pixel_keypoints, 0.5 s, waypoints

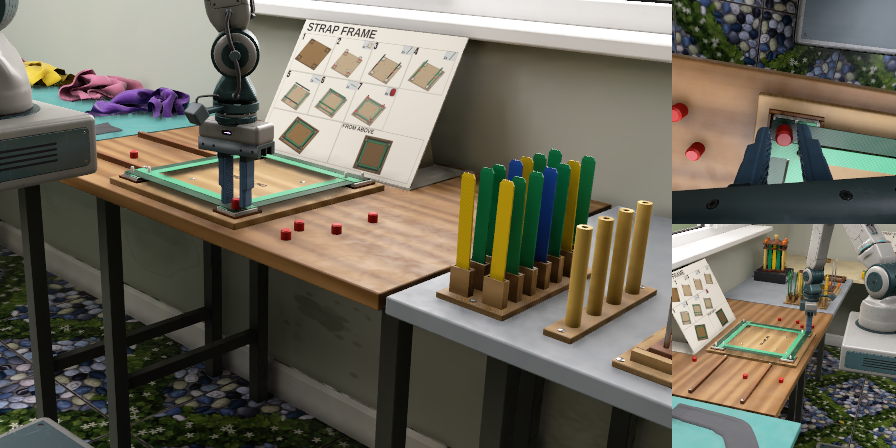R -155 -42 1348, -3 95 31, -87 -18 46, 24. Base. Camera 422, 3 -95 -31

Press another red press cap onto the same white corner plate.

R436323454449446454422438457 B500500500
